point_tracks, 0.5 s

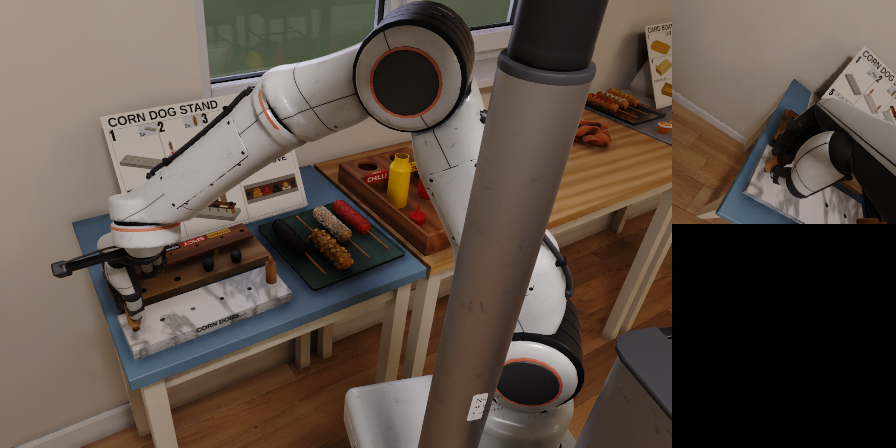R -354 140 951, -6 82 57, -53 -51 68, 12, tips 21 49 176, 34 83 178, 9 82 177, -14 61 79, -31 60 72. Base. Camera 749, 4 -82 -56
0: (119.1, 249.0, 0.882)
1: (133.3, 309.5, 0.940)
2: (128.2, 298.1, 0.962)
3: (0.021, 0.049, 0.176)
4: (0.034, 0.083, 0.178)
5: (0.009, 0.082, 0.177)
6: (-0.014, 0.061, 0.079)
7: (-0.031, 0.060, 0.072)
base: (0.000, 0.000, 0.000)

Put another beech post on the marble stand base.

0: (120.9, 256.5, 0.891)
1: (133.9, 313.7, 0.953)
2: (130.7, 306.6, 0.967)
3: (0.022, 0.059, 0.173)
4: (0.033, 0.078, 0.176)
5: (0.008, 0.077, 0.175)
